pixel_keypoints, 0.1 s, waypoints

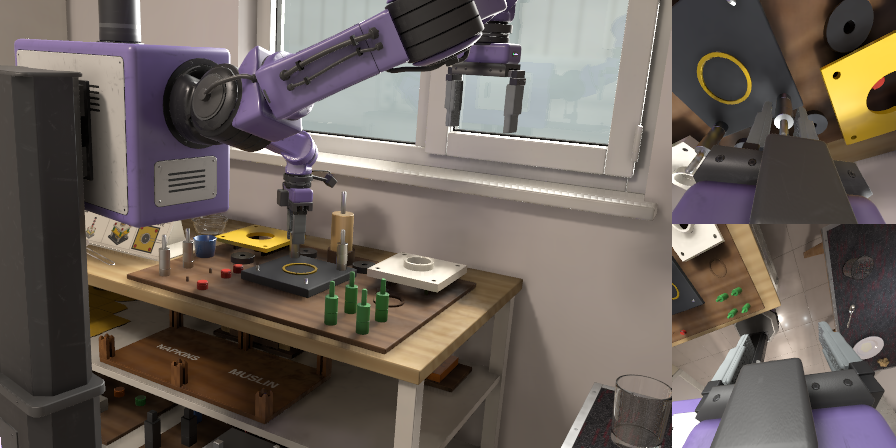R 233 -164 1096, -4 97 24, 75 19 -63, 94. L -97 30 1628, -5 97 24, -34 -25 91, 34. Base. Camera 515, 4 -97 -24

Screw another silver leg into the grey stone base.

R649233500612343500674353500 L461444500449515491469520509 B500500500
